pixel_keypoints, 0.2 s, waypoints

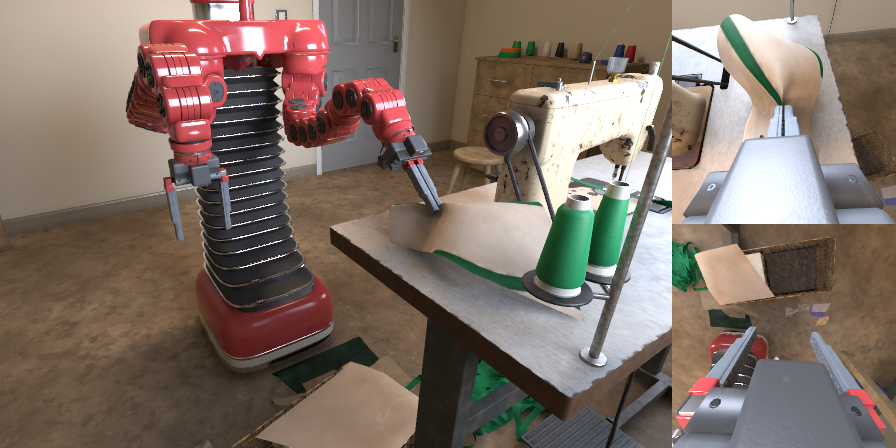R -254 7 819, 0 90 43, -85 23 -47, 80. L 185 -34 801, 39 87 -29, -85 22 -48, 2. Camera 1154, 0 -90 -43

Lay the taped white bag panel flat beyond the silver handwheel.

R359415500393495500341513500 L567427522592506525598504521
